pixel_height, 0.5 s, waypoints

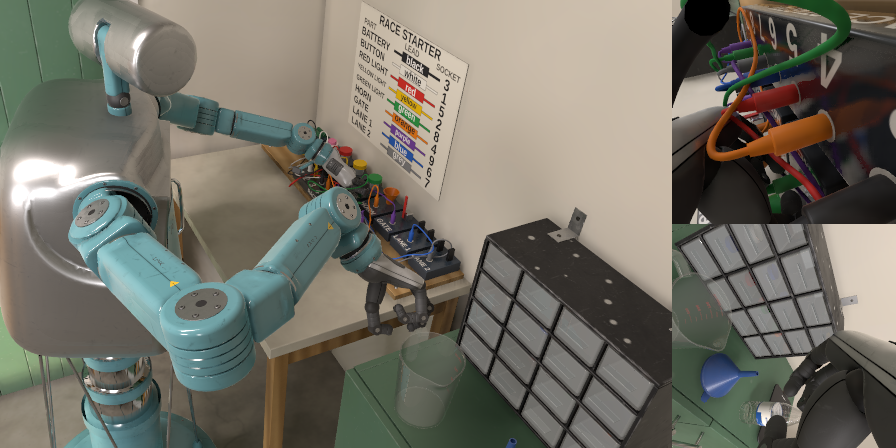R 163 697 707, 14 87 -48, 96 0 29, 12, tips 17 28 107, 17 66 108, 7 43 74. L 165 938 1523, 72 56 40, -48 -1 88, 11, tips 17 -29 106, 17 -65 108, 6 -43 72. Base. Camera 994, 5 58 82, 100 -9 0

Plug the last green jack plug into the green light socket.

R399335296500500500501t500500500i500501500m500500500 L362183066500500499501t500501500i500499500m500499502 B500500500
